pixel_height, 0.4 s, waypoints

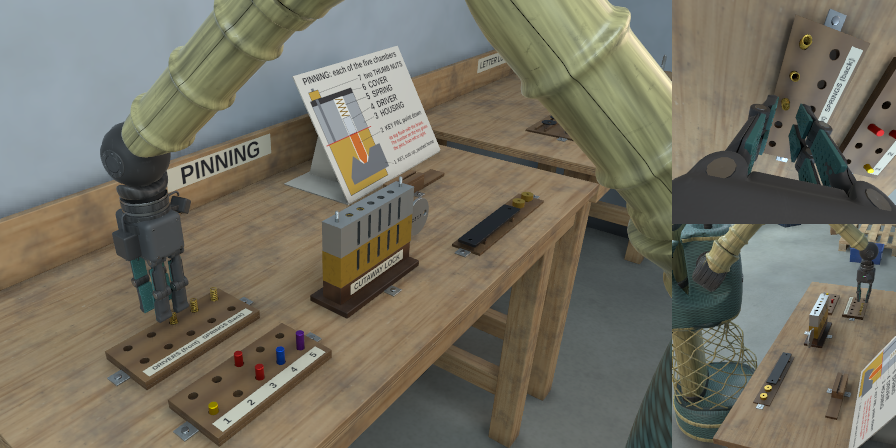R -261 500 720, 1 100 0, 77 -1 -64, 27. Camera 564, 0 46 89, 100 1 0

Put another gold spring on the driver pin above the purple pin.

R165310041500500500497
